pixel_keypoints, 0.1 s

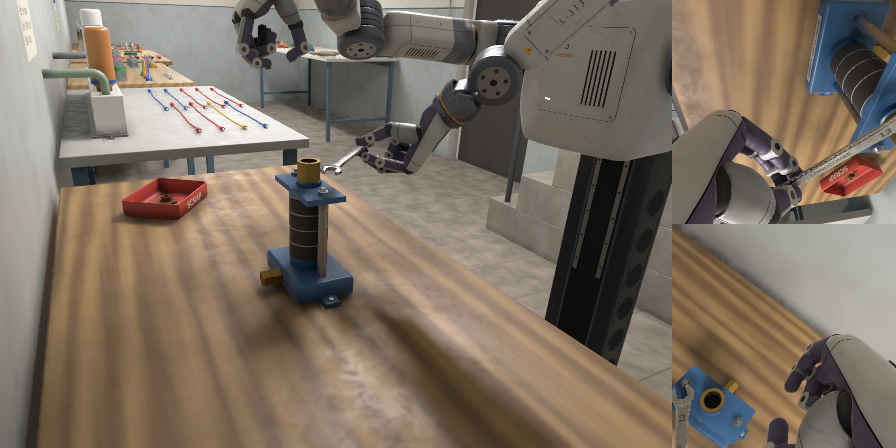R -79 -222 706, 26 91 32, -80 39 -45, 14, tips 17 26 107, 17 67 108, 6 43 74, -10 41 66, -22 39 59. L 44 -122 789, -91 -10 40, -9 -90 -42, 0, tips 15 -39 124, 25 -51 125, 8 -52 125, -10 -43 56, -22 -42 50. Base. Camera 1136, 3 -92 -38

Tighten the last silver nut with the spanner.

R418138499453263497436271500t500500500i500500500m500500500r500500500l501500500 L599388506523375501524393501t505467482i493518490m497514492r500501500l500500500 B500500500
